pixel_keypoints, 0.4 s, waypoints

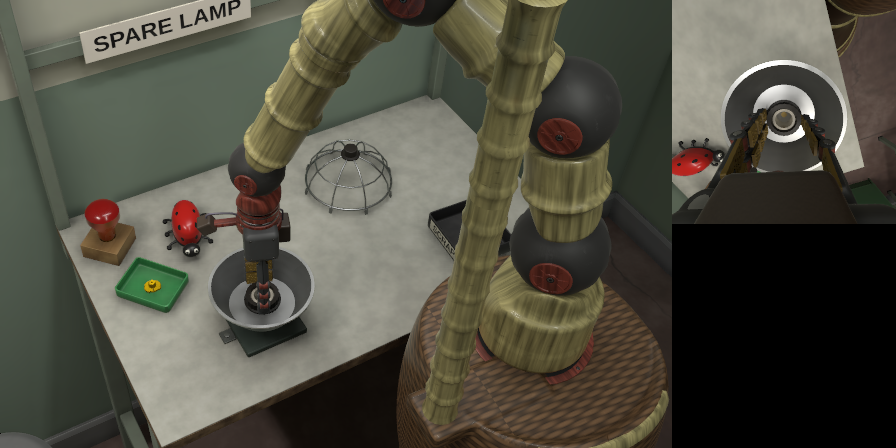R -124 107 1455, -4 68 73, 17 73 -66, 55. Camera 1241, 4 -68 -74

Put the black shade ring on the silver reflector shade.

R424522501428563505423626497
